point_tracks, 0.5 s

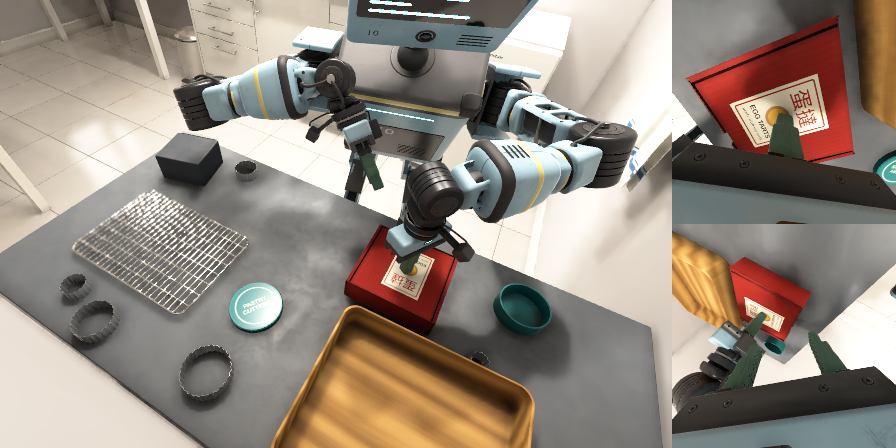R 80 -90 700, 39 88 27, -2 -29 96, 66. L 143 86 688, -6 67 74, -87 33 -37, 0. Base. Camera 628, 6 -66 -75
0: (352.1, 123.2, 0.667)
1: (376.6, 182.8, 0.658)
2: (371.3, 176.0, 0.741)
10: (420.2, 226.6, 0.599)
11: (401.7, 267.5, 0.684)
12: (409.5, 263.8, 0.692)
base: (0.000, 0.000, 0.000)

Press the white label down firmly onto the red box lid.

0: (352.1, 123.4, 0.667)
1: (376.5, 183.1, 0.658)
2: (371.2, 176.2, 0.741)
10: (427.4, 211.5, 0.603)
11: (408.3, 253.8, 0.689)
12: (416.0, 250.2, 0.696)
